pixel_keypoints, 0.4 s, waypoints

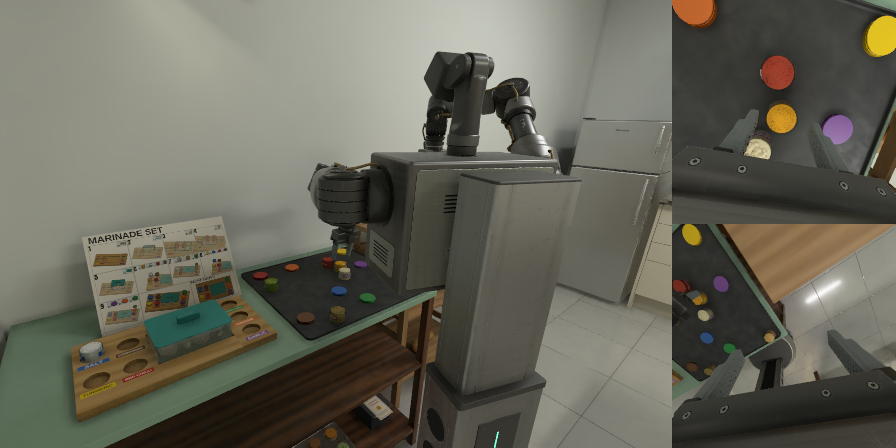R 371 -170 1319, -3 95 30, 95 -7 31, 110. L 22 128 1402, -16 88 45, 80 -16 58, 66. Base. Camera 1402, 3 -95 -30

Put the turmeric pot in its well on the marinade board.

R596388500 L508523509511556508495562509
